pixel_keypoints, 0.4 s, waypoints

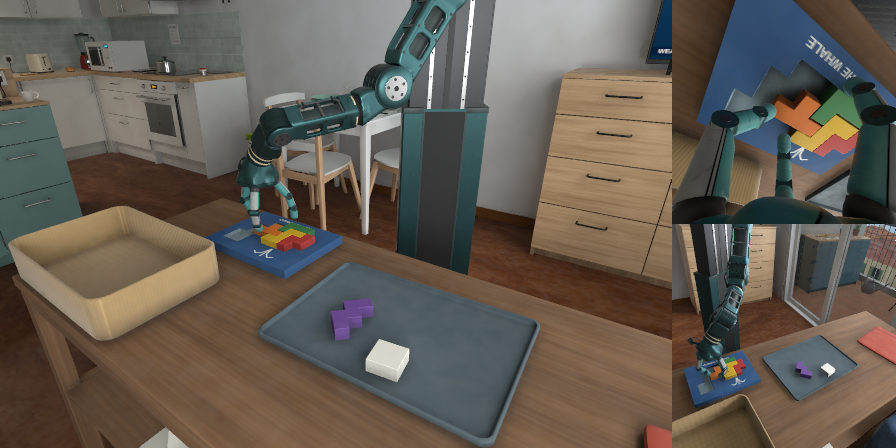R -180 -10 1032, 2 91 42, 83 22 -51, 74, tips 0 -20 153, 71 41 153, -30 17 152. Base. Camera 475, -2 -91 -42

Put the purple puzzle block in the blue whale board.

R430415463415482456444497466t500499500i500500500m500500500 B500500500
